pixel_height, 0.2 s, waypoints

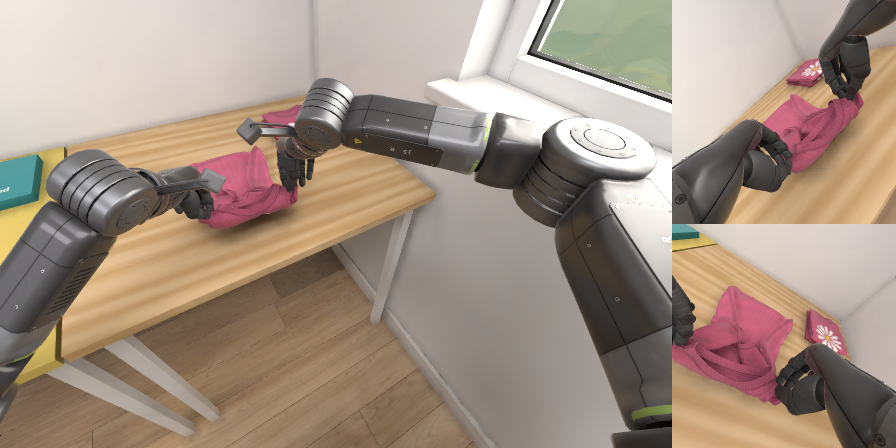R -83 383 465, -10 99 -4, -39 0 92, 0, tips 16 43 123, 21 57 125, 4 54 125, -13 50 122, -28 52 109. L -226 382 378, 7 98 19, 17 18 -97, 0, tips 17 -46 120, 21 -60 125, 4 -57 124, -12 -53 121, -27 -56 110. Base. Camera 480, 2 73 68, 100 -3 0

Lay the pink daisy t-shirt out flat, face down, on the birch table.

R289184095500500500500t502519491i499485494m500495497r500500500l500500500 L204213096500500500500t501487494i499514495m500505498r500500500l500499500 B466487500
